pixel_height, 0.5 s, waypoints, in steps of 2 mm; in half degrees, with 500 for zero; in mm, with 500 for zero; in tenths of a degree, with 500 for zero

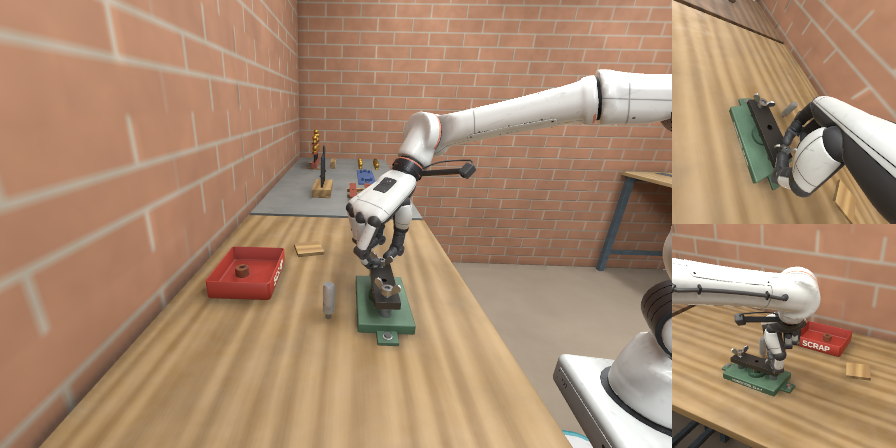R 97 312 602, -1 100 0, -79 -1 -61, 5, tips 24 47 154, 26 83 156, 9 64 89, -15 61 79, -31 59 72. Base. Camera 1223, 1 35 94, 100 -2 0

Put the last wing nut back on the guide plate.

R379260460500512500504t500496500i500503500m500500500r500500500l501499501
